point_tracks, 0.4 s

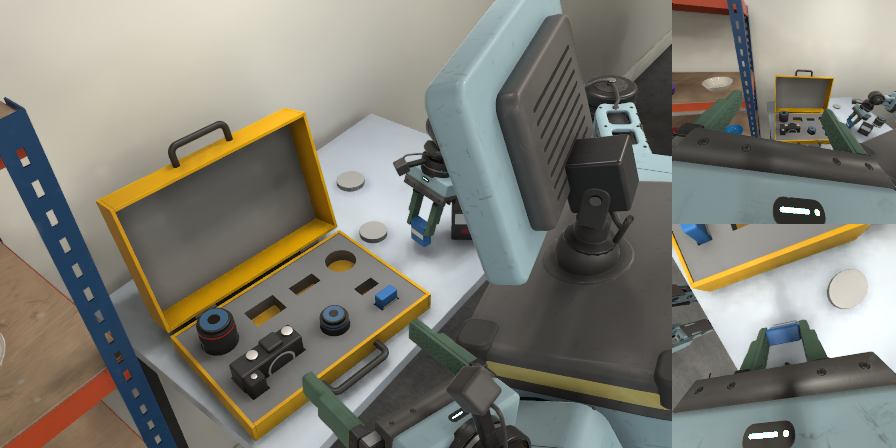R 175 0 1343, -18 86 48, -60 -48 64, 41. L 31 122 584, -59 -41 70, 81 -30 50, 110. Base. Camera 961, -8 -76 -65
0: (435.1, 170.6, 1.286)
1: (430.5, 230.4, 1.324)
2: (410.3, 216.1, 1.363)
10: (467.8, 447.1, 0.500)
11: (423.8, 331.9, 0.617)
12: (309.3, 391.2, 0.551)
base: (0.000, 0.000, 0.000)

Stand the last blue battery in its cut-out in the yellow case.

0: (428.9, 162.9, 1.236)
1: (417.0, 222.6, 1.282)
2: (404.9, 208.0, 1.319)
10: (468.4, 447.5, 0.499)
11: (424.3, 332.2, 0.616)
12: (309.6, 391.4, 0.551)
